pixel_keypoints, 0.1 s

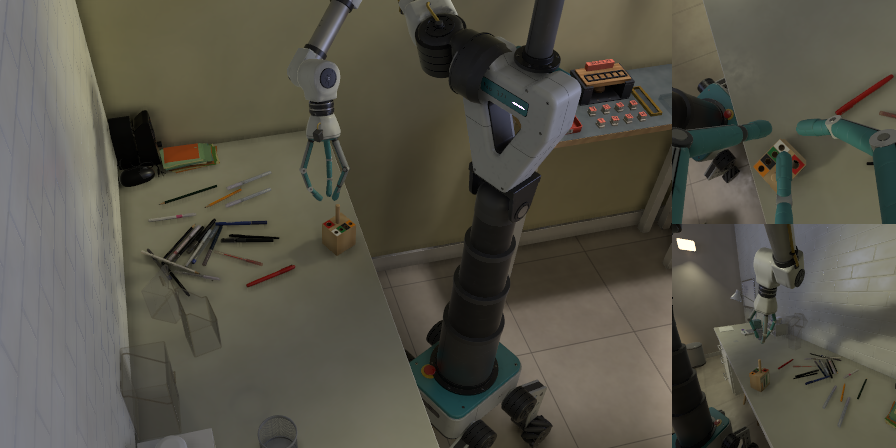R -20 -72 1913, 6 93 35, -79 -17 58, 27, tips 0 -20 200, 17 10 200, -17 10 199. Base. Camera 1554, 0 -69 -72

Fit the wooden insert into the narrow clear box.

R494384504505449519491446513t500500500i500500500m500500501 B500500500
